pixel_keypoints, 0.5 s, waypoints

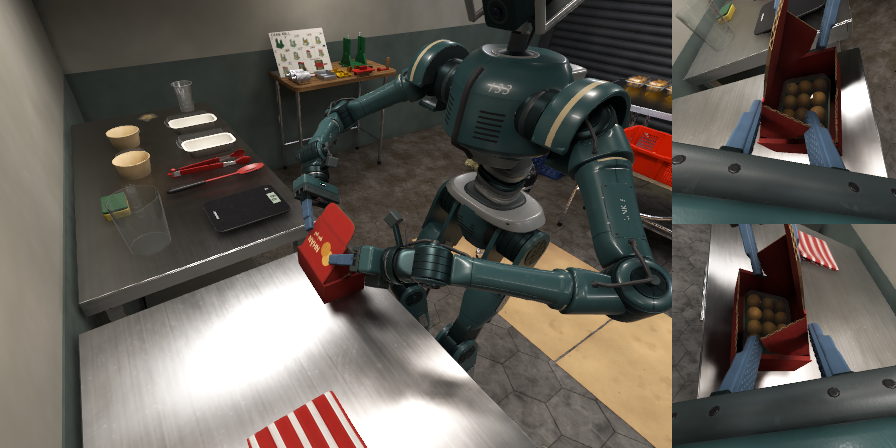R -38 10 846, 10 90 -43, -72 -23 -65, 52. L 16 79 755, -69 4 73, 71 24 66, 44. Base. Camera 606, 0 -80 -60

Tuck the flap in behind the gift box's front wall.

R463396449487468468457467470 L552558500516559498497552503 B500500500
